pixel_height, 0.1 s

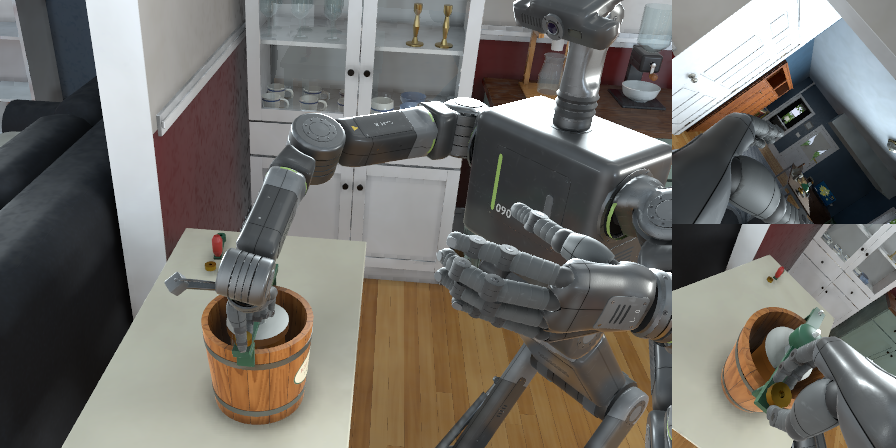R -131 723 862, -1 100 0, -6 0 100, 25, tips 15 27 124, 24 68 126, 6 67 126, -10 43 56, -22 41 51. L 147 285 490, -73 -16 66, 65 11 75, 96, tips 15 12 123, 21 -106 124, 4 -106 125, -13 -107 122, -28 -104 102. Base. Camera 964, 2 50 87, 100 -4 0

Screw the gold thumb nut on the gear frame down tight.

R243335241500448499505t500496500i500504500m500503500r500500500l501500500 L492229679500500500500
